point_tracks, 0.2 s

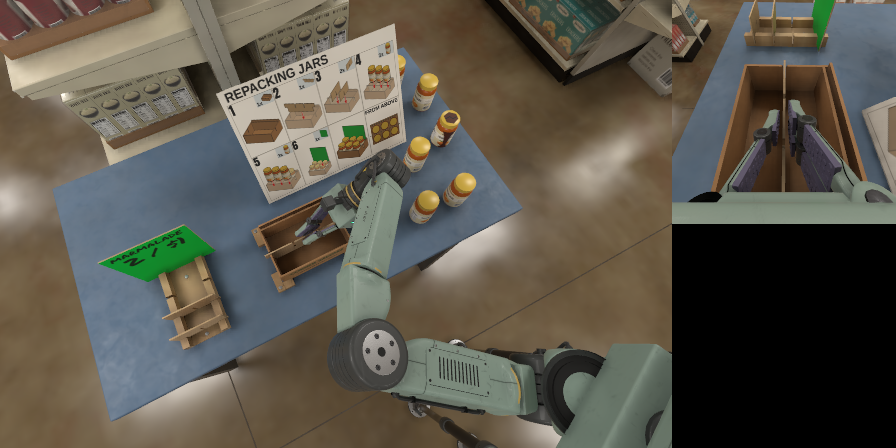R -66 26 797, -70 54 46, -46 -84 29, 11. Base. Camera 823, 0 -33 -94
0: (343.2, 205.4, 0.742)
1: (309.9, 239.6, 0.792)
2: (304.2, 228.6, 0.801)
base: (0.000, 0.000, 0.000)

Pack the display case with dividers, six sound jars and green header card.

0: (343.2, 205.4, 0.742)
1: (310.5, 240.9, 0.791)
2: (303.5, 227.3, 0.802)
